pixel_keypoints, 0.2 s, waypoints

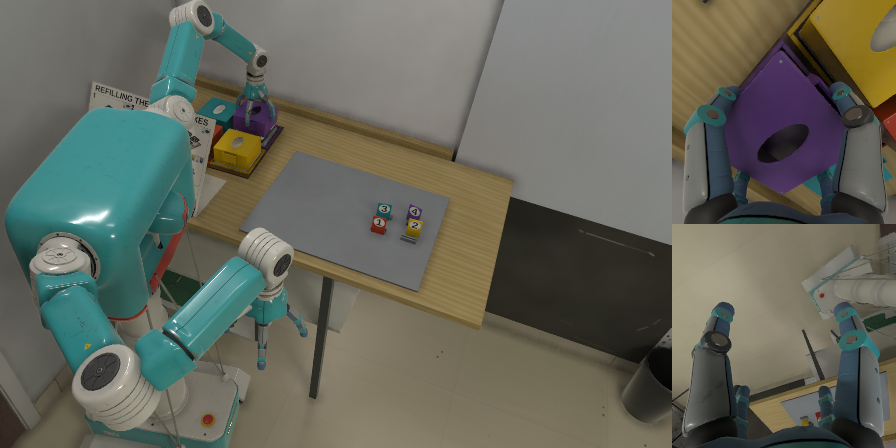R -134 200 1045, -10 71 70, 0 -70 71, 126, tips 0 -73 124, 73 0 123, 0 73 123, -72 0 123. L -281 -386 1931, -10 72 69, -30 64 -71, 122, tips 0 68 124, 63 0 123, 0 -67 124, -64 0 124. Base. Camera 2023, 9 -71 -70

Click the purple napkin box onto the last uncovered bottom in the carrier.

R429597500425705502432612498t500500500i500500500m500499500r500500500 L421293507413352508427326504t500481503i471501501m500529503r530501501 B500500500
